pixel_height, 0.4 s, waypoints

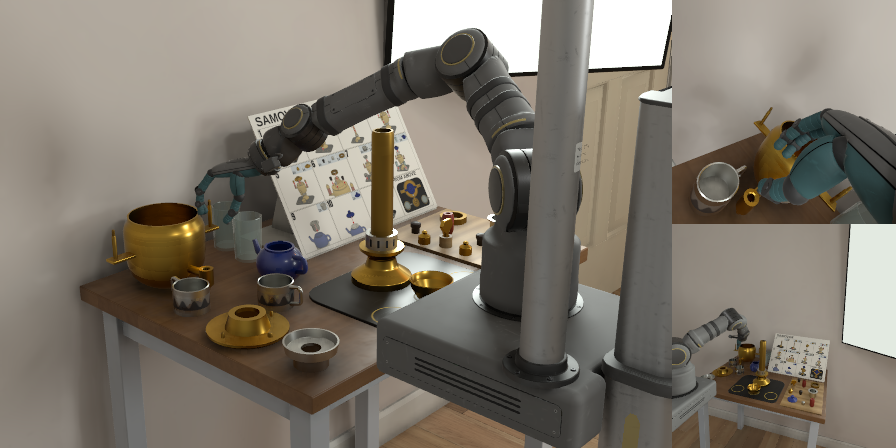R -210 562 1578, -30 94 -14, -90 -23 38, 34, tips 13 16 104, 20 63 105, 6 63 105. Base. Camera 730, 0 35 94, 100 1 0

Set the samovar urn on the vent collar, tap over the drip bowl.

R195208151505511506499t500500500i500500500m500500500
